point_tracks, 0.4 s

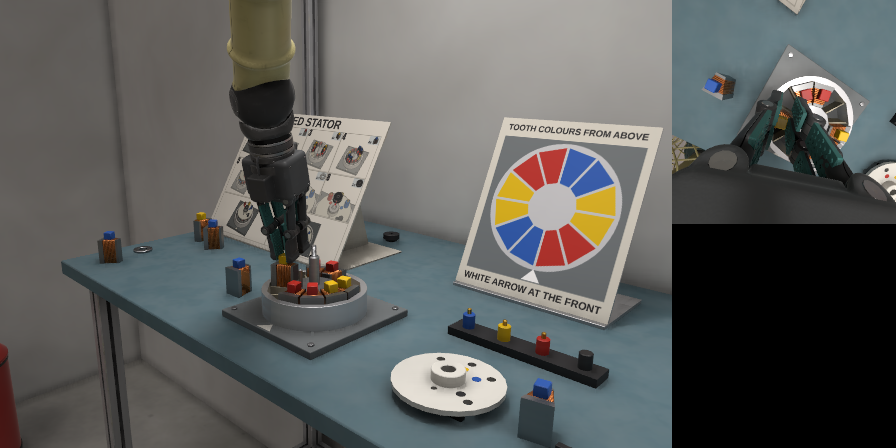R -72 30 913, 12 88 46, 86 13 -49, 16. Base. Camera 368, 0 -97 -26
0: (275.0, 170.6, 0.858)
1: (278.6, 241.1, 0.922)
2: (297.8, 244.6, 0.905)
base: (0.000, 0.000, 0.000)

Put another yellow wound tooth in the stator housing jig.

0: (275.1, 182.5, 0.862)
1: (282.8, 252.7, 0.922)
2: (293.6, 254.8, 0.912)
